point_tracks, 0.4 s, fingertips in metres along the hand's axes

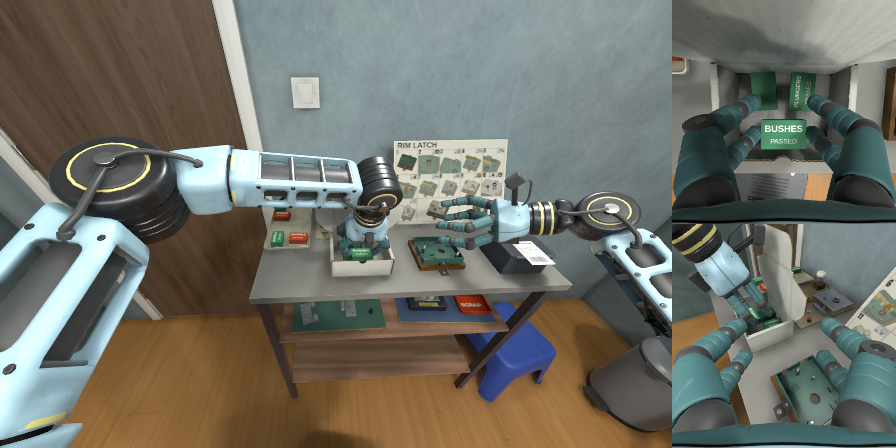R 236 -6 479, -84 2 54, 44 -55 71, 69, tips 19 -43 131, 19 42 131, -19 43 131, -19 -42 131. L 60 50 540, -2 49 87, 100 -2 3, 43, tips 19 29 131, 19 -29 131, -19 -30 131, -19 30 131. Base. Camera 429, 0 -79 -61
0: (517.6, 218.3, 0.414)
1: (443.5, 232.2, 0.447)
2: (447.4, 209.5, 0.510)
3 thumb: (0.019, -0.043, 0.131)
4 index: (0.019, 0.042, 0.131)
5 middle: (-0.019, 0.043, 0.131)
6 ring: (-0.019, -0.042, 0.131)
10: (366.7, 218.1, 0.435)
11: (372.7, 243.3, 0.541)
12: (346.8, 244.0, 0.539)
13 thumb: (0.019, 0.029, 0.131)
14 index: (0.019, -0.029, 0.131)
15 middle: (-0.019, -0.030, 0.131)
16 ring: (-0.019, 0.030, 0.131)
base: (0.000, 0.000, 0.000)

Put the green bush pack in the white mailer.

0: (517.6, 218.3, 0.413)
1: (443.5, 232.3, 0.447)
2: (447.4, 209.5, 0.510)
4 index: (0.019, 0.043, 0.131)
5 middle: (-0.019, 0.043, 0.130)
6 ring: (-0.019, -0.043, 0.131)
10: (365.3, 229.5, 0.455)
11: (371.6, 251.7, 0.561)
12: (346.4, 252.3, 0.559)
13 thumb: (0.019, 0.030, 0.131)
14 index: (0.019, -0.030, 0.131)
15 middle: (-0.019, -0.019, 0.129)
16 ring: (-0.019, 0.020, 0.130)
